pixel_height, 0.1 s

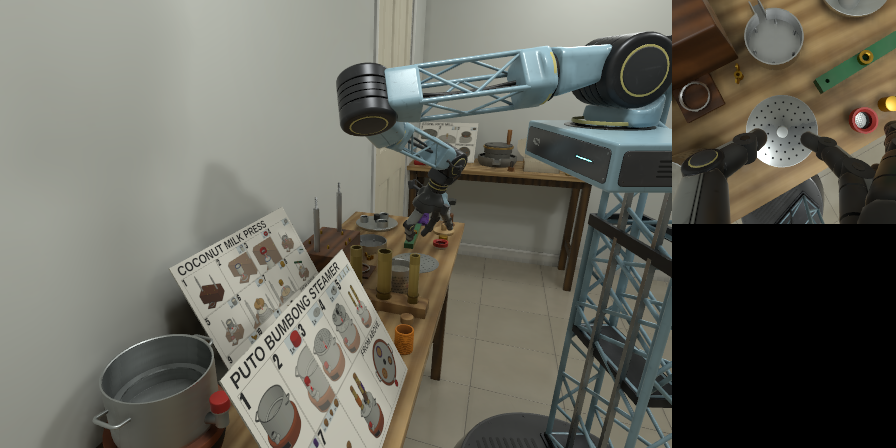R 267 495 1288, -21 93 28, 79 0 61, 44, tips 0 -35 175, 30 124 157, 0 33 178, -30 125 157. Base. Camera 605, 0 34 94, 100 1 0

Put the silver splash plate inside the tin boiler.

R417236096501501501501t500500500i500499501m500500500r500500501 B500500500
